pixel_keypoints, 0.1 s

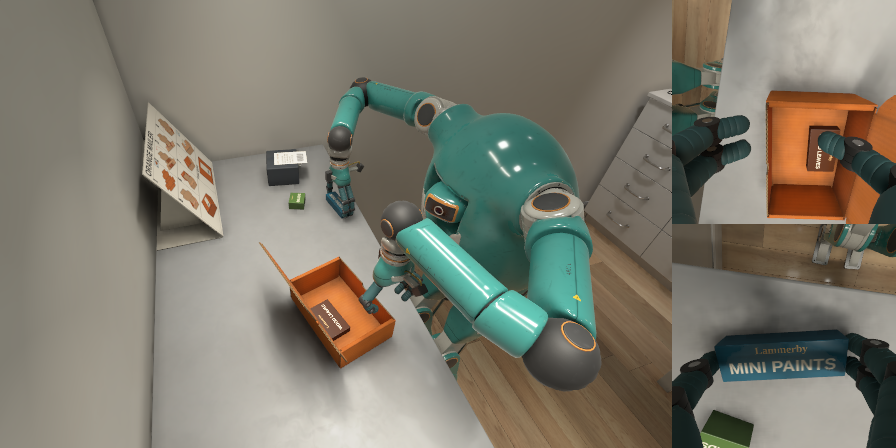R 9 -73 1271, -1 74 68, 48 60 -64, 108, tips 0 -64 145, 12 60 147, -12 61 147. L 112 168 828, -1 74 68, -84 36 -40, 56, tips 0 37 135, 12 -36 136, -12 -36 135. Base. Camera 831, 2 -74 -68

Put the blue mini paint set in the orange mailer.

R502421500494452496510480504t500512502i500491501m500492501 L557560500536628498565603502t500500500i500500499m500500500
